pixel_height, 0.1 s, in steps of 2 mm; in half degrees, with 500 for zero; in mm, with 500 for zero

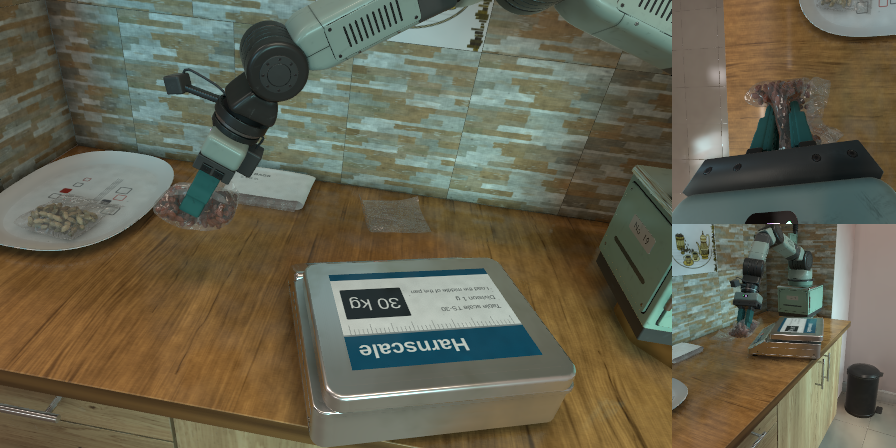R -166 343 570, -47 88 0, 0 0 100, 20. Camera 1344, 5 54 84, 100 -9 0

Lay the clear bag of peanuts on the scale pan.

R198186512500499499491
